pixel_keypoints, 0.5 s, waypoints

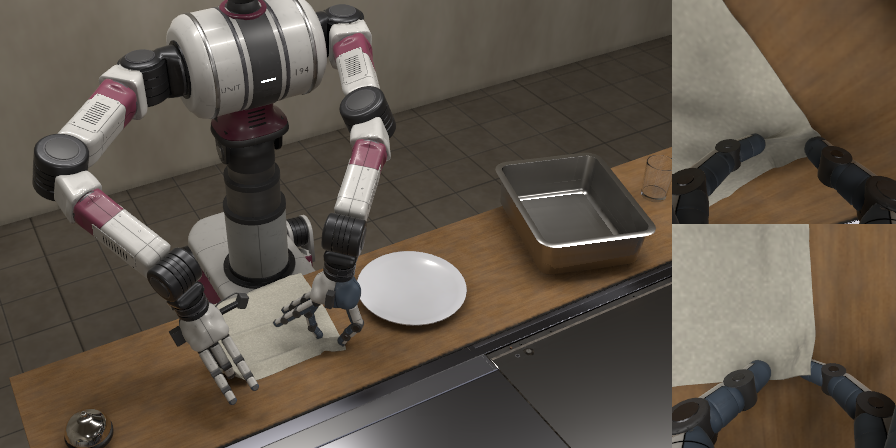R -209 268 1618, 30 77 56, 46 40 -80, 19, tips 0 -19 145, 23 99 133, 0 18 146, -23 103 129. L -11 217 1696, -11 85 52, 95 25 -20, 30, tips 0 25 145, 23 -103 129, 0 -22 146, -23 -103 129. Camera 1231, -1 -79 -61

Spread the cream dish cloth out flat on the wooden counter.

R364643472384700477396725469t500492500i500504496m500508500r500500500 L501575496505659492484639503t500504500i500500500m500496500r500500500
